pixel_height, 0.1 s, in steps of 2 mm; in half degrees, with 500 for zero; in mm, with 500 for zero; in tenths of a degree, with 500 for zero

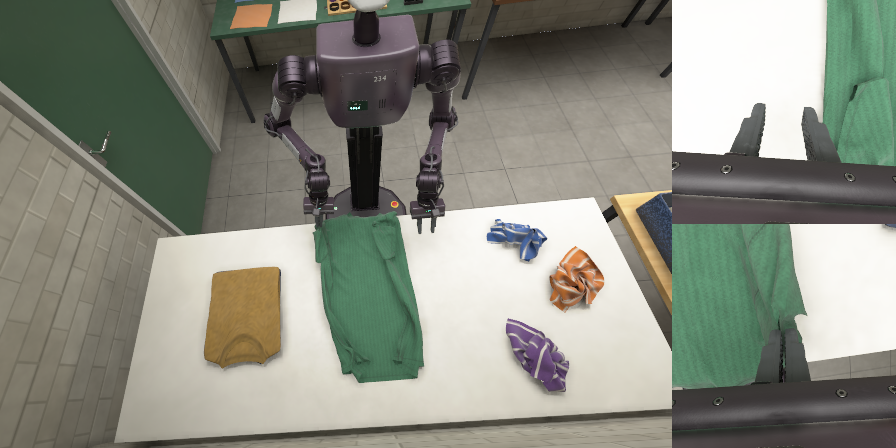R -160 1092 557, -11 95 -29, -99 -12 -3, 3. L 238 1063 501, 6 92 -39, -100 6 -3, 34. Base. Camera 2014, -8 89 45, 100 9 0

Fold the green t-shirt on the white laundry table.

R328221468499500504499 L430231478497500501500 B500500500
